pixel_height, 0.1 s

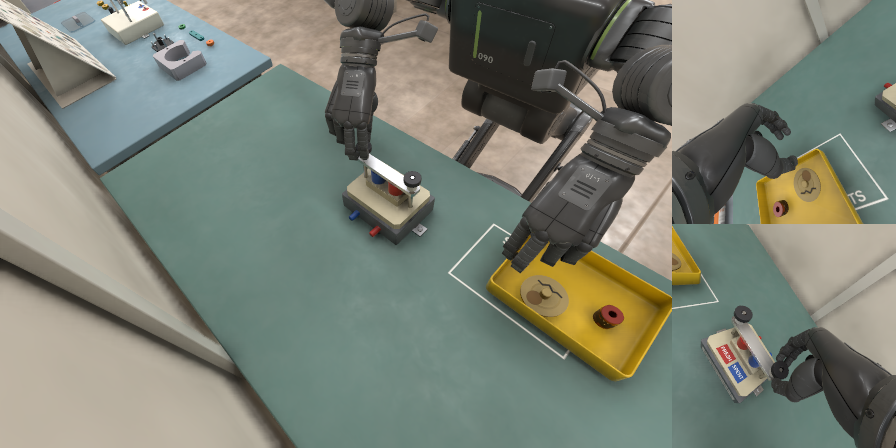R -8 461 476, 0 100 1, -32 1 -95, 25, tips 15 25 124, 24 65 125, 6 65 126, -10 40 66, -22 39 60. L 208 439 236, 0 100 0, 72 0 69, 34, tips 15 -22 125, 23 -71 126, 7 -72 126, -10 -40 66, -21 -39 59. Base. Camera 606, -11 83 55, 99 13 0

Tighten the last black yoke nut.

R363145144500532500483t501514497i499495499m500496498r500500497l501500498 L527243167500500500501t500500500i500500500m500500500r500500500l500500499 B500500500
